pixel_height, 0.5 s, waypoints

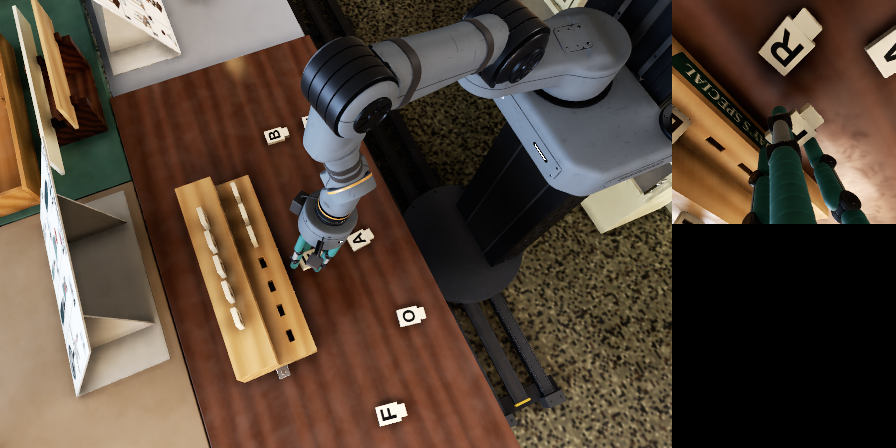R -54 960 306, -27 95 -15, 84 31 45, 42. Base. Camera 1013, 1 93 37, 100 -1 0

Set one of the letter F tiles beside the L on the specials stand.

R286253093478504553494
